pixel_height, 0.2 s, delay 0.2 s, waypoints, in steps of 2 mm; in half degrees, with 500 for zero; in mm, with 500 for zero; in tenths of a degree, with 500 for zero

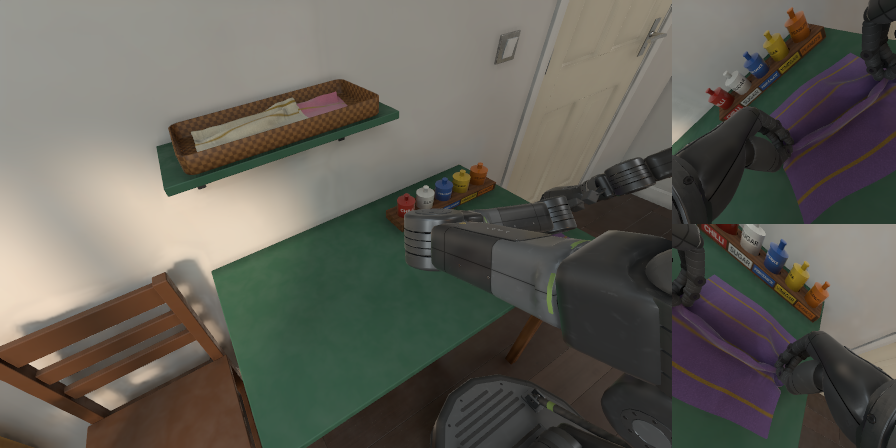R 556 634 664, -4 100 -3, -51 0 86, 0, tips 18 49 121, 24 59 126, 6 50 123, -10 43 56, -22 42 51. L 387 635 579, 5 100 1, 37 -1 -93, 0, tips 18 -47 121, 24 -58 126, 6 -51 123, -10 -43 56, -22 -42 51. Base. Camera 1416, -7 66 75, 100 10 0

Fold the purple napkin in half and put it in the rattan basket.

R547218395t501519490i497485493m499492496r500500500l500500500 L498243395500499500500t501479489i497517493m499510495r500501501l501501501 B500500500
